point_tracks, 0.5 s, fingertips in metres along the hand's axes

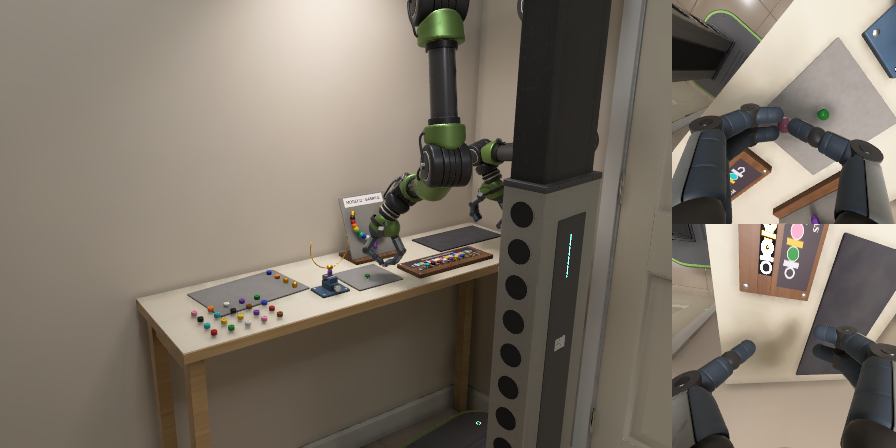R 500 -6 2022, -5 89 46, -75 -34 57, 60, tips 0 -39 137, 12 38 139, -12 38 139. L 143 121 1796, 2 99 16, -96 -2 29, 5, tips 0 12 129, 12 -9 130, -12 -11 131. Base. Camera 1487, -1 -96 -29
0: (493.3, 187.9, 1.967)
1: (498.0, 225.3, 1.999)
2: (476.4, 217.1, 2.044)
3 thumb: (0.000, -0.039, 0.137)
4 index: (0.012, 0.038, 0.139)
5 middle: (-0.012, 0.038, 0.139)
10: (383.5, 223.8, 1.776)
11: (379.7, 264.2, 1.799)
12: (388.3, 264.5, 1.792)
13 thumb: (0.000, 0.012, 0.129)
14 index: (0.012, -0.009, 0.130)
15 middle: (-0.012, -0.011, 0.131)
base: (0.000, 0.000, 0.000)

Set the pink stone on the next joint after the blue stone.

0: (501.2, 172.5, 2.022)
1: (509.9, 207.7, 2.057)
2: (485.5, 205.9, 2.074)
10: (414.1, 215.2, 1.830)
11: (415.2, 254.4, 1.854)
12: (421.0, 252.4, 1.865)
13 thumb: (0.000, 0.011, 0.128)
14 index: (0.012, -0.010, 0.130)
15 middle: (-0.012, -0.008, 0.129)
